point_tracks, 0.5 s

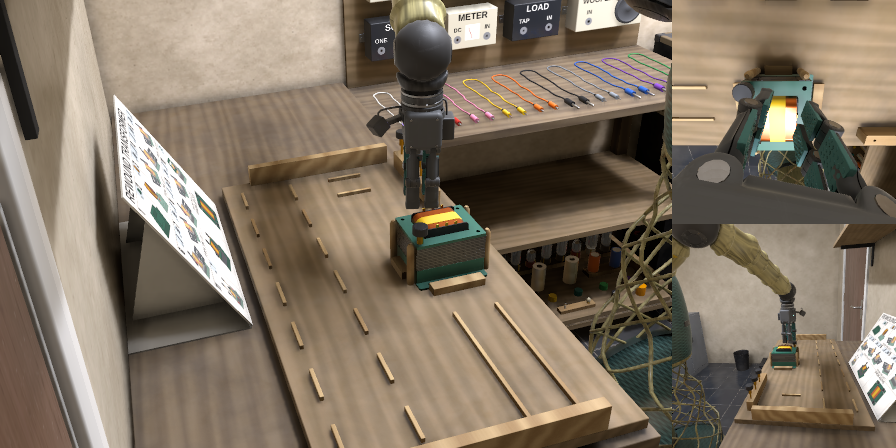R 136 -53 1200, 5 86 50, 1 -50 86, 36. Camera 728, -5 -86 -51
0: (420.5, 120.4, 1.140)
1: (421.2, 198.0, 1.176)
2: (418.1, 182.0, 1.224)

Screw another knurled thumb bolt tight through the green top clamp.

0: (420.7, 98.0, 1.248)
1: (434.1, 166.4, 1.293)
2: (407.5, 159.0, 1.324)
